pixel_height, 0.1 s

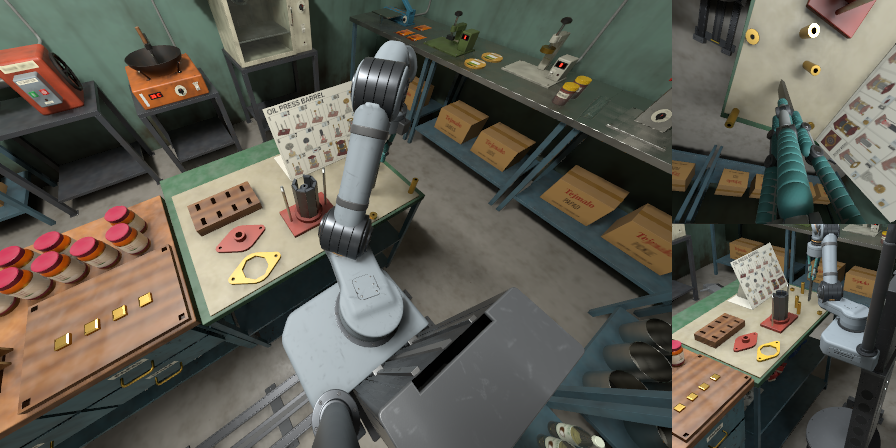R 154 547 646, -1 100 3, -98 -1 -21, 20. Base. Camera 747, 0 83 55, 100 0 0

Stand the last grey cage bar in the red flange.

R370153204501464499489 B500500500
